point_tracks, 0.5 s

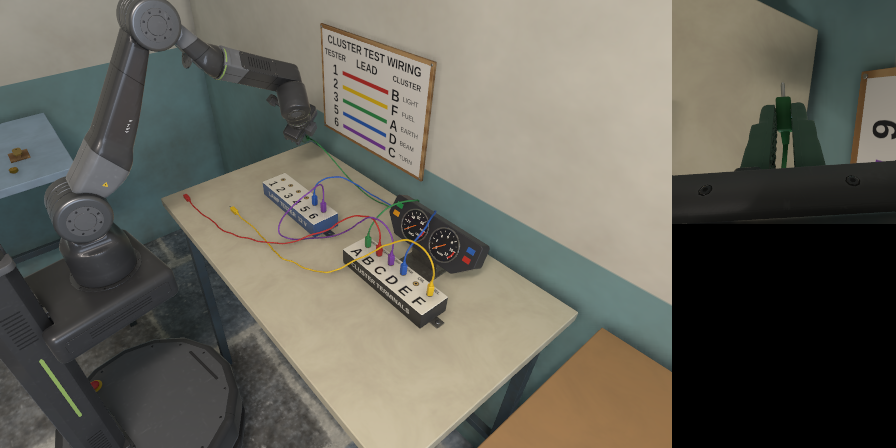R -95 -266 1363, 6 20 98, 48 -86 14, 11. Base. Camera 761, -2 -78 -62
0: (298.3, 118.3, 1.246)
1: (301.1, 139.5, 1.361)
2: (306.2, 130.8, 1.366)
base: (0.000, 0.000, 0.000)

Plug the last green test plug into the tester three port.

0: (272.9, 124.6, 1.168)
1: (288.1, 143.5, 1.281)
2: (286.5, 137.0, 1.285)
